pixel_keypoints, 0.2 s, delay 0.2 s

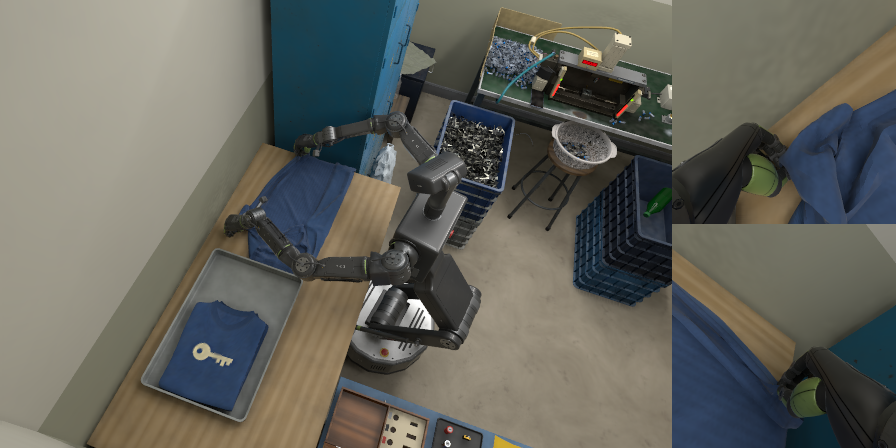R -165 -322 2131, -20 48 86, -91 -41 2, 0, tips 15 49 120, 17 60 126, 4 54 124, -13 51 122, -28 53 110. L -415 29 1928, -8 53 84, 93 35 -13, 0, tips 16 -46 120, 21 -60 124, 4 -60 124, -12 -60 122, -28 -62 109. Base. Camera 2490, 9 -53 -84

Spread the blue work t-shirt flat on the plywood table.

R468372500t504520489i502478491m501495498r500501500l500500500 L400486502405510502401507502t502480490i499513495m500506498r500502500l500502500 B500500500
